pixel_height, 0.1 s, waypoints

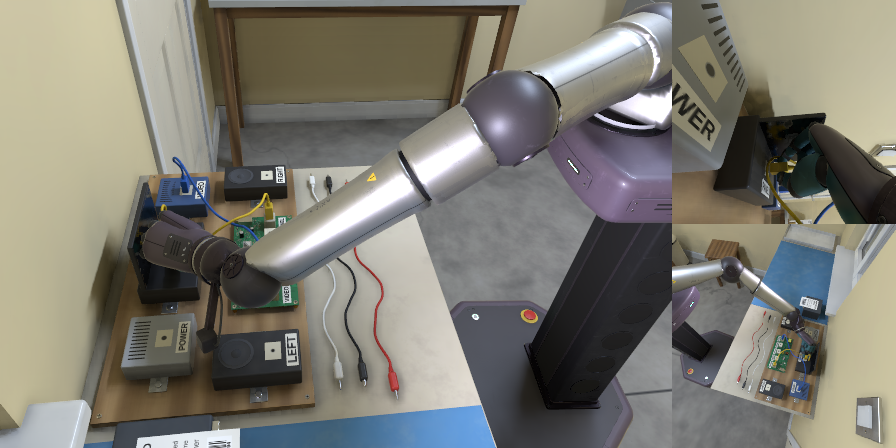R -238 585 578, -19 62 76, -95 -33 3, 0, tips 9 37 124, 16 58 126, 6 45 62, -10 43 56, -22 42 51. Base. Camera 656, 2 68 74, 100 -3 0

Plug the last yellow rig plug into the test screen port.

R174247065496500499500t509528488i506470485r500500500l500500500 B500500500
